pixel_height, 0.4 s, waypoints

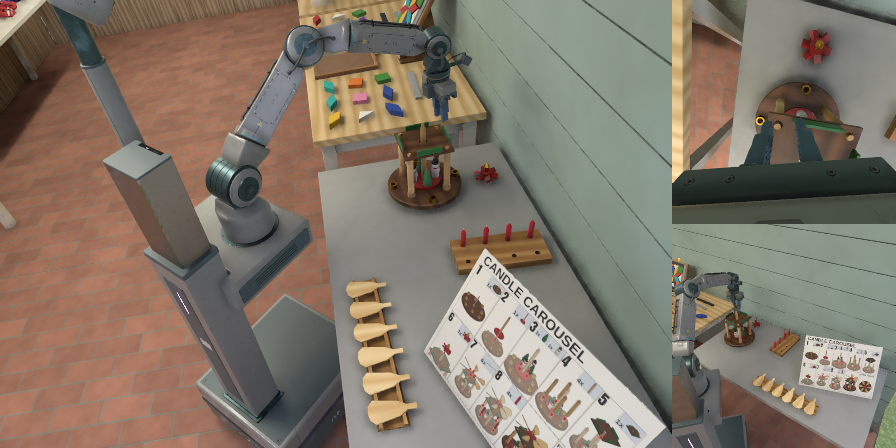R 201 800 1298, 7 100 3, 39 0 -92, 26. Base. Camera 1027, -10 67 73, 99 14 0

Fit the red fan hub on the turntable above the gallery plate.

R463125190506466490516 B500500500
